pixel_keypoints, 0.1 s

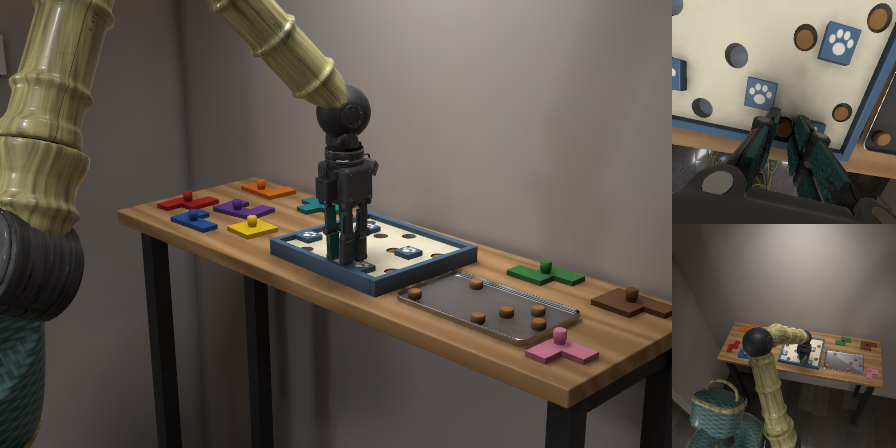R 18 42 1639, 3 95 31, 60 23 -76, 22. Base. Camera 597, -1 -95 -31

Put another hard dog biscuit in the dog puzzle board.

R508432500501530502518542498 B500500500
